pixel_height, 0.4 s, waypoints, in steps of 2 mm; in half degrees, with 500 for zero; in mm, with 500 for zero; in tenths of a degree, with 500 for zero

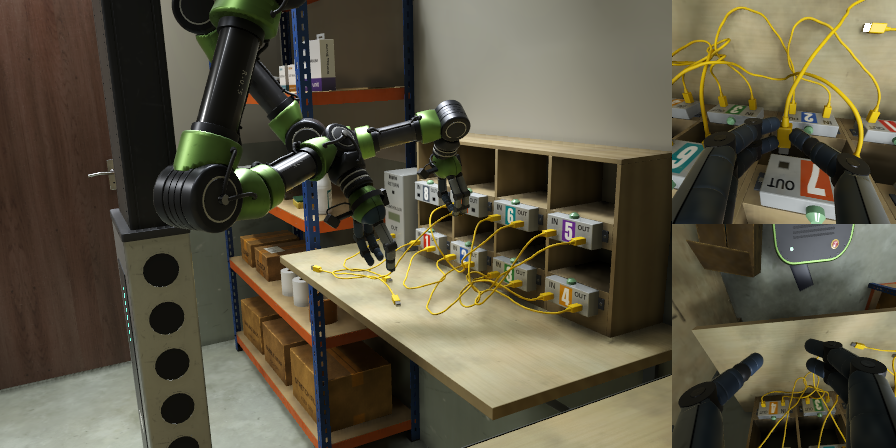R 73 343 1112, 24 96 11, -42 0 91, 46, tips 0 -31 145, 12 31 147, -12 32 146. L 289 330 1479, 21 98 -5, -37 13 92, 9, tips 0 14 144, 12 -13 146, -12 -12 146. Base. Camera 1402, -1 23 97, 100 5 0

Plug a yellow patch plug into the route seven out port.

R380259530500499501501t500500500i500501500m500500500 L457208535499500503491t500482492i500518492m500518492
